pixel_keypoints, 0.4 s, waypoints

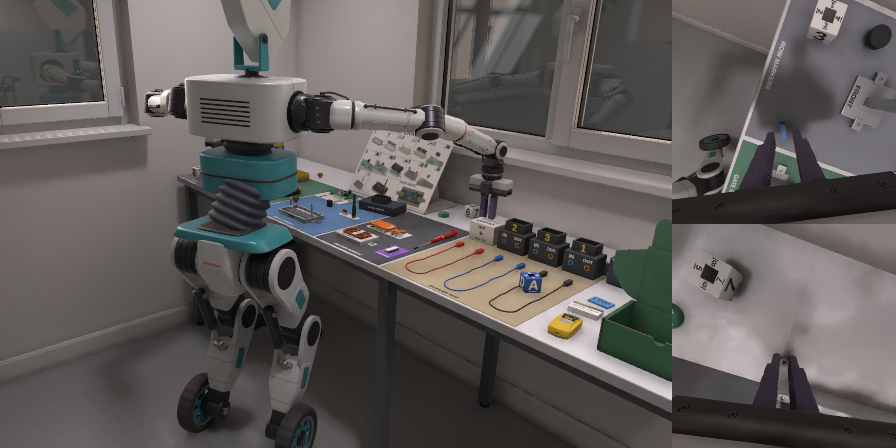R 498 8 1843, -2 95 32, 76 22 -61, 14. L -487 -217 2329, -2 95 33, 36 -30 89, 28. Base. Camera 614, 2 -95 -32

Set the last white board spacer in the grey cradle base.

R646413487638466484646467490 L382379500387420500381423500
